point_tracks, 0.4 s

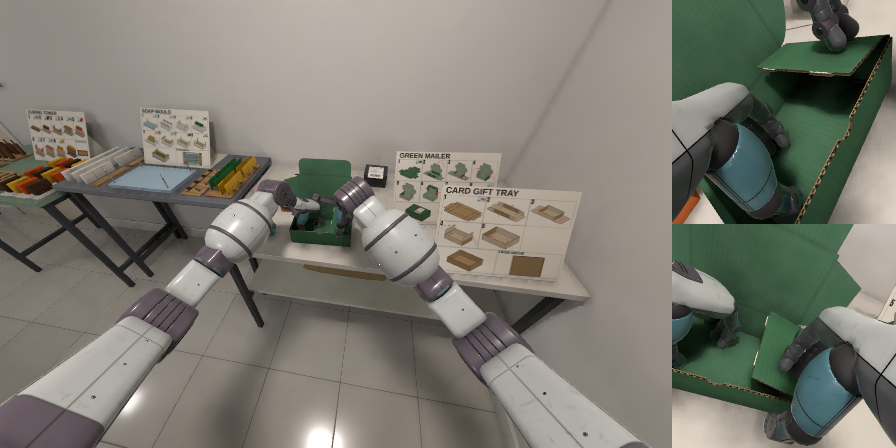R 24 13 812, -15 72 67, 27 -63 73, 58, tips 21 18 153, 30 96 154, 6 97 155. L -103 17 928, 1 75 66, -67 49 -55, 56, tips 21 -21 153, 30 -97 155, 6 -97 154. Base. Head 4 42. Camera 1432, 0 -75 -66
0: (347.9, 200.4, 0.731)
1: (338.9, 233.7, 0.783)
2: (344.3, 220.0, 0.840)
3: (0.021, 0.018, 0.153)
4: (0.030, 0.096, 0.154)
5: (0.006, 0.097, 0.155)
10: (307.5, 203.5, 0.850)
11: (303.3, 231.7, 0.907)
12: (316.7, 222.5, 0.949)
13: (0.021, -0.021, 0.153)
14: (0.030, -0.097, 0.155)
15: (0.006, -0.097, 0.154)
base: (0.000, 0.000, 0.000)
head: (0.069, 0.732)

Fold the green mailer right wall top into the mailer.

0: (346.1, 190.3, 0.779)
1: (342.3, 223.0, 0.827)
2: (342.1, 213.8, 0.875)
3: (0.021, 0.028, 0.153)
4: (0.030, 0.087, 0.154)
5: (0.006, 0.087, 0.155)
10: (307.9, 208.1, 0.866)
11: (303.8, 235.8, 0.922)
12: (317.1, 226.4, 0.965)
13: (0.023, -0.024, 0.154)
14: (0.030, -0.097, 0.154)
15: (0.006, -0.105, 0.157)
